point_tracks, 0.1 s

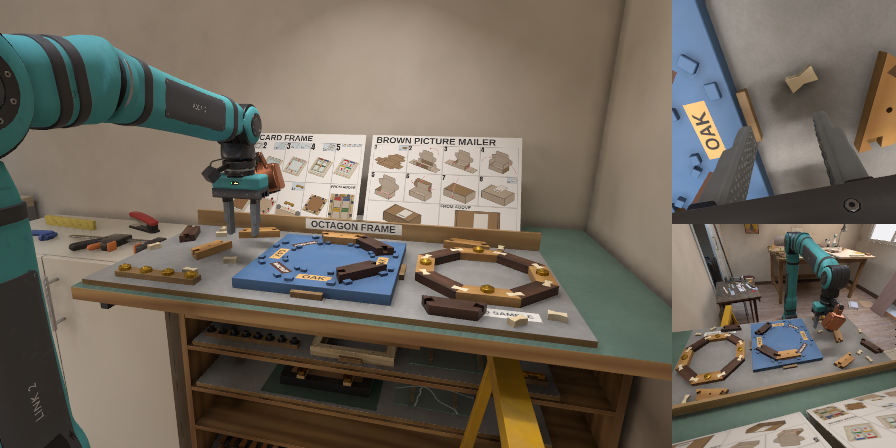R -204 12 920, 0 96 26, -97 -7 25, 47. Base. Camera 338, 1 -96 -26
0: (238.9, 173.9, 0.888)
1: (256.2, 229.5, 0.912)
2: (228.3, 227.3, 0.928)
base: (0.000, 0.000, 0.000)

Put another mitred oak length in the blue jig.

0: (216.9, 174.4, 0.920)
1: (232.7, 228.8, 0.938)
2: (209.2, 225.4, 0.965)
